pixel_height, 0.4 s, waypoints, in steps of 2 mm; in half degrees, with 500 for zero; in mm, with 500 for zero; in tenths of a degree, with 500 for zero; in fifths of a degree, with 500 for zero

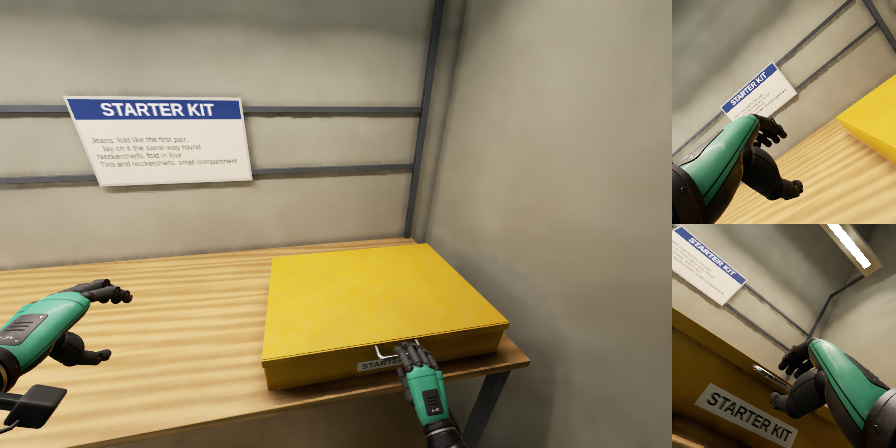R 156 546 394, -16 42 90, -7 -91 41, 37, tips 15 21 124, 21 73 125, 4 73 125, -12 73 122, -28 75 109. L -362 316 291, -6 79 61, 7 61 -79, 69, tips 15 -5 124, 22 -89 125, 4 -89 125, -13 -90 122, -28 -91 108. Base. Head -10 24. Camera 1487, 0 42 91, 100 0 0

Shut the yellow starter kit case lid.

R408367482497498499510t500495500i500504500m500504500r500504500l500504500 L111324586500500500501t500500500i500500500r500500500l500501500 B500500500
